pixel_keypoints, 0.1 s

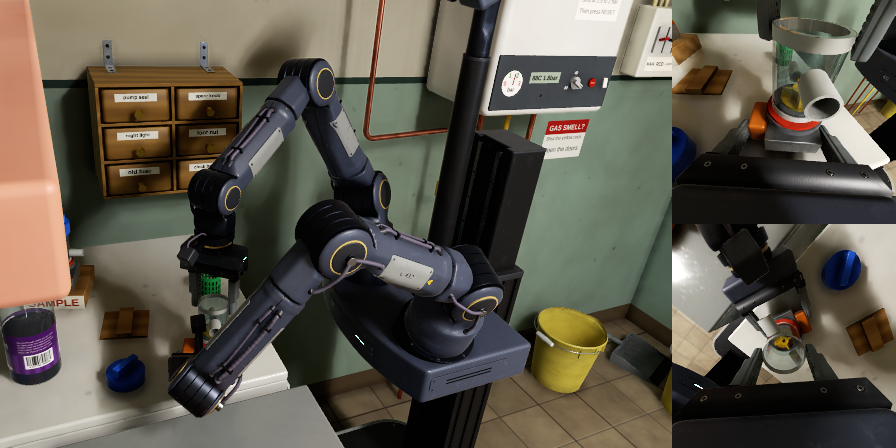R -225 145 1086, -10 89 44, -96 -19 18, 61. L -245 253 1117, -15 2 99, 99 3 15, 93. Base. Camera 765, 10 -89 -44

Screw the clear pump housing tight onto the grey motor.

R379533501400625500356610502 L366718500398697499344697500 B500500500
